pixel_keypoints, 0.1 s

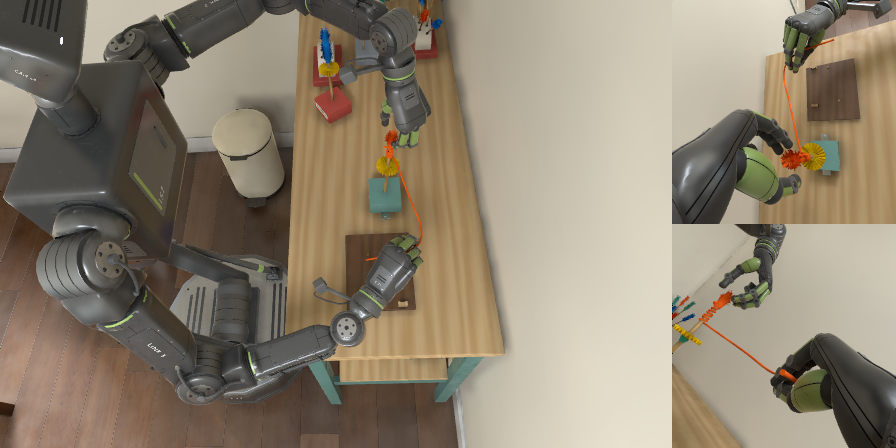R 154 39 973, 61 -41 68, 22 -74 -64, 0, tips 15 43 124, 23 49 125, 6 48 125, -10 43 56, -22 42 51. L 118 -193 978, -12 21 97, -53 -84 11, 34, tips 15 -22 125, 24 -71 125, 6 -71 125, -10 -41 64, -22 -40 58. Base. Camera 1056, -8 -48 -87

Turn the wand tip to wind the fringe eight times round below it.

R541567500t502515494i498492497m499493496r500500500l500500500 L561330503553347505557380504t500494499i499503499m500502499r500501502l501501501 B500500500
